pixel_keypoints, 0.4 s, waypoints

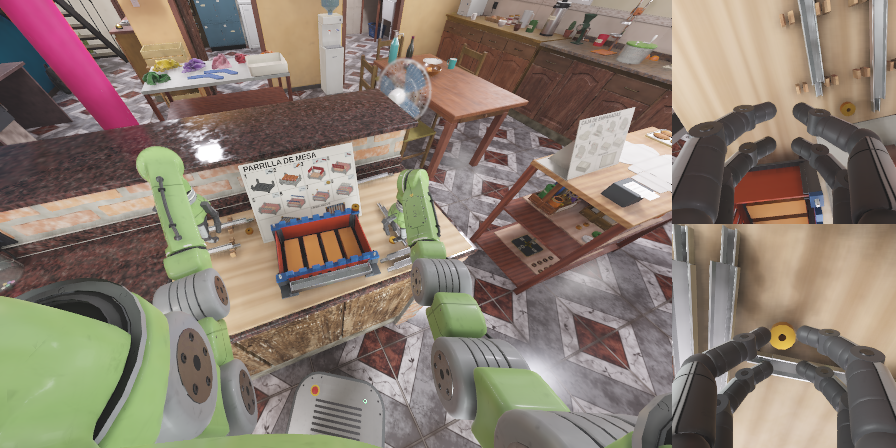R 226 37 853, 0 63 78, -58 -64 51, 22, tips 18 -18 146, 18 19 147, -18 19 147, -18 -19 147. L -385 32 687, 0 63 78, -7 -78 62, 13, tips 19 15 146, 18 -15 146, -18 -15 147, -18 15 146. Base. Camera 1668, 0 -63 -78

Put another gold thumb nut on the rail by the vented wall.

R563491525560526522552515522i500500500m500500500r500500500 L355474500376509496373518504t500500500i500500501m500501500r500500500 B500500500
